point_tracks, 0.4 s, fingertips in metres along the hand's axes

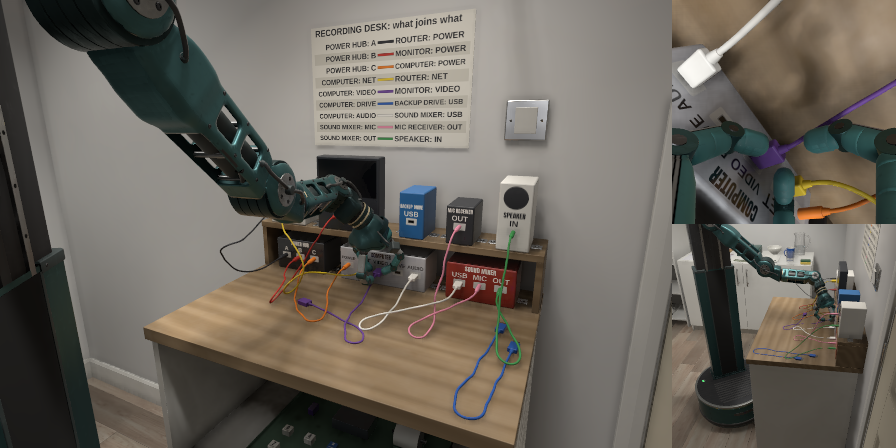R 95 124 1045, 16 87 47, -99 16 4, 33, tips 0 -23 137, 24 14 138, -20 12 136. Base. Camera 430, -2 -97 -26
0: (368.4, 231.6, 0.989)
1: (385.2, 272.8, 1.044)
2: (363.6, 276.1, 1.047)
3 thumb: (0.000, -0.023, 0.137)
4 index: (0.024, 0.014, 0.138)
5 middle: (-0.020, 0.012, 0.136)
base: (0.000, 0.000, 0.000)

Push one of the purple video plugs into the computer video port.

0: (365.4, 229.2, 0.968)
1: (382.4, 271.4, 1.024)
2: (361.1, 274.6, 1.026)
3 thumb: (0.000, -0.022, 0.137)
4 index: (0.021, 0.012, 0.137)
5 middle: (-0.021, 0.012, 0.136)
